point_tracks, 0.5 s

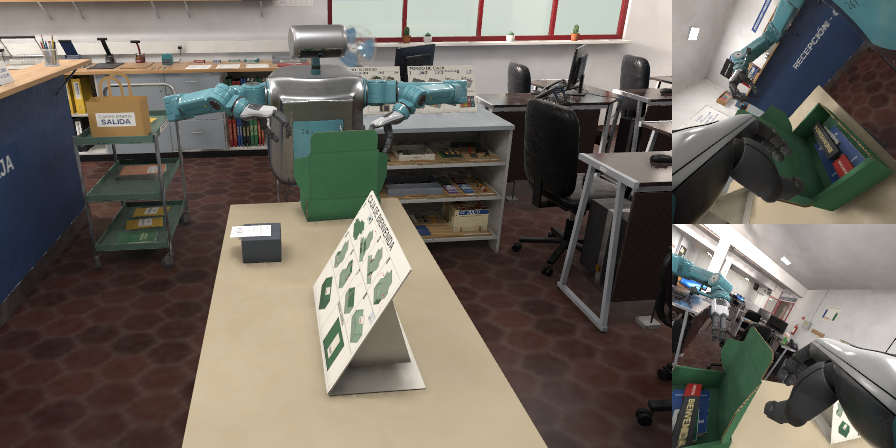R -172 -281 1753, 52 76 38, 78 -25 -57, 35, tips 15 22 124, 21 72 125, 4 73 125. L 145 -256 1903, -12 98 13, 94 7 35, 36, tips 15 -21 124, 21 -72 126, 4 -72 125. Base. Camera 715, 0 -92 -39
0: (259.1, 102.7, 1.707)
1: (274.4, 137.6, 1.769)
2: (287.1, 131.7, 1.737)
3: (0.015, 0.022, 0.124)
4: (0.021, 0.072, 0.125)
5: (0.004, 0.073, 0.125)
10: (381.6, 113.5, 1.887)
11: (384.4, 149.5, 1.912)
12: (369.7, 147.7, 1.893)
13: (0.015, -0.021, 0.124)
14: (0.021, -0.072, 0.126)
15: (0.004, -0.072, 0.125)
base: (0.000, 0.000, 0.000)

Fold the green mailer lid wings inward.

0: (262.2, 93.0, 1.679)
1: (284.1, 123.6, 1.751)
2: (293.2, 119.9, 1.706)
5: (0.004, 0.072, 0.125)
10: (368.5, 143.1, 1.955)
11: (378.1, 176.5, 1.966)
12: (362.8, 177.5, 1.957)
